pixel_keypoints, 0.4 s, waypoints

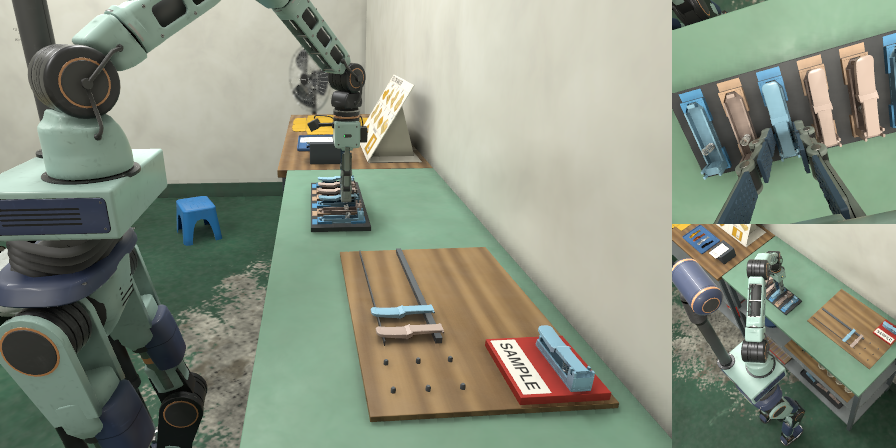R 25 -84 1225, 0 93 38, -5 -38 92, 29. Base. Camera 435, 0 -93 -38

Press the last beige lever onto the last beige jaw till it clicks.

R512371463 B500500500
